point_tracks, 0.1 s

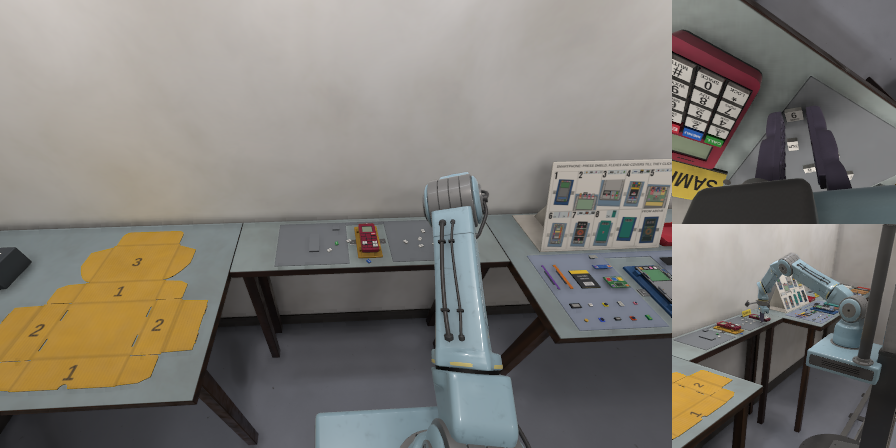R 377 78 963, 0 73 68, -68 49 -54, 18. Camera 1536, 0 -73 -68
0: (456.3, 219.8, 0.882)
1: (448.6, 243.1, 0.973)
2: (443.3, 249.1, 0.953)

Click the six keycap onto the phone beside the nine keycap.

0: (455.7, 220.9, 0.885)
1: (448.1, 243.9, 0.977)
2: (442.8, 249.9, 0.957)
